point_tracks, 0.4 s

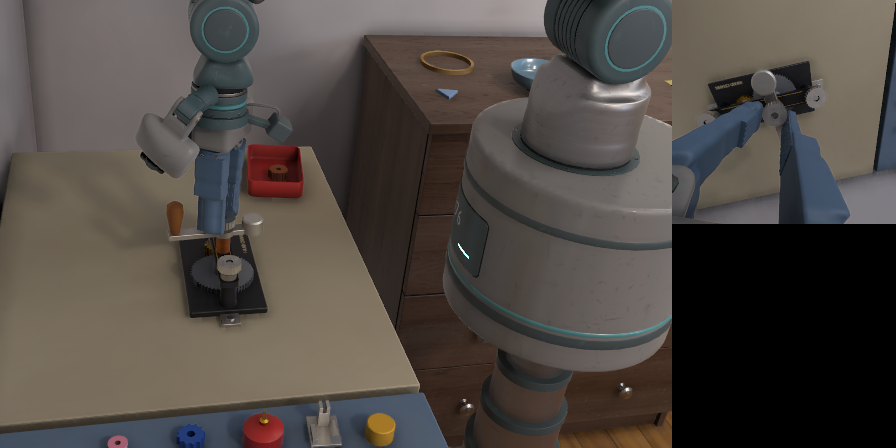R -151 -3 1036, -11 88 46, -25 43 -87, 27. Base. Camera 652, 10 -85 -52
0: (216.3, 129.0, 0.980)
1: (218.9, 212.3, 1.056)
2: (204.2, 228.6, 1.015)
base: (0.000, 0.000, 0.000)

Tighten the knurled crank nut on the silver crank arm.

0: (217.0, 130.5, 0.978)
1: (219.5, 211.7, 1.059)
2: (205.3, 232.7, 1.008)
